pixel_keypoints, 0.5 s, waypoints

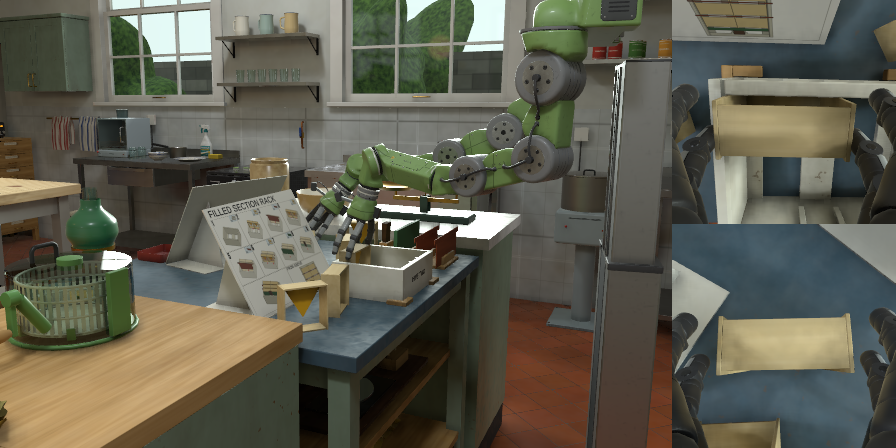R -84 25 2075, -62 78 9, -10 -18 98, 126, tips 18 -71 146, 18 71 147, -18 71 147, -18 -71 147. L 46 64 1820, -25 92 30, 44 -17 88, 125, tips 18 71 147, 18 -71 146, -18 -59 149, -18 59 149. Base. Camera 520, 0 -98 -18

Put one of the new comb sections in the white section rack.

R496466500474517500471504500t500501500i500500500m500500500r500500500 L527476501527528503503545499t500500500i500500500m500500502r500500502 B500500500
